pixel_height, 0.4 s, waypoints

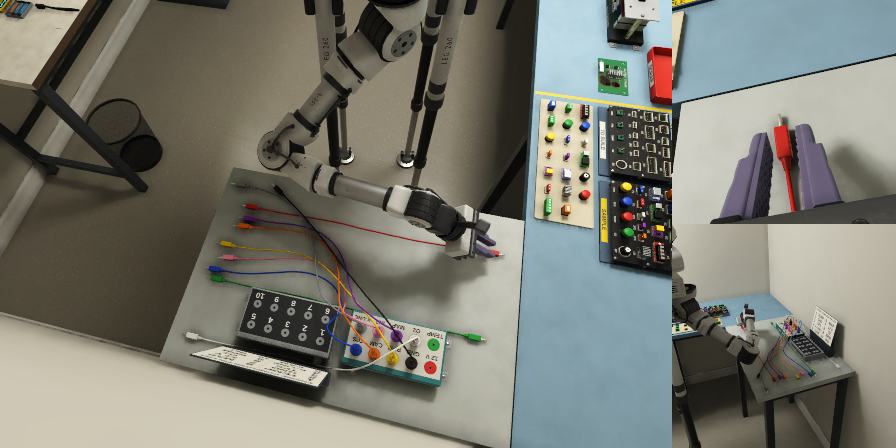R 310 911 325, 76 62 -17, -22 0 -97, 19. Base. Camera 952, -5 92 40, 100 5 0

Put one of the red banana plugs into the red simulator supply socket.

R491250021501500500500 B500500500
